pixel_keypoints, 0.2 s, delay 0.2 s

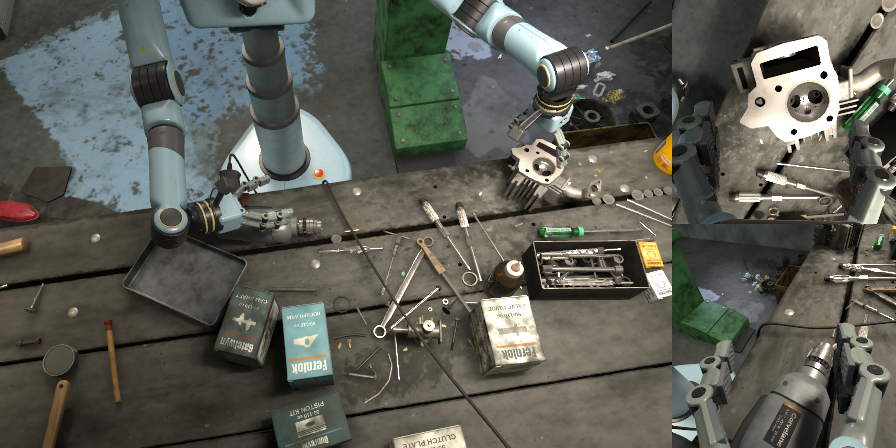R -123 -56 1031, 83 -27 50, 49 77 -40, 85. L 440 -166 1066, 17 46 87, 57 67 -47, 104. Camera 1019, -2 -45 -90

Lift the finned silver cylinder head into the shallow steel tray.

R388481500431432500453488500 L736327505743397518694353503
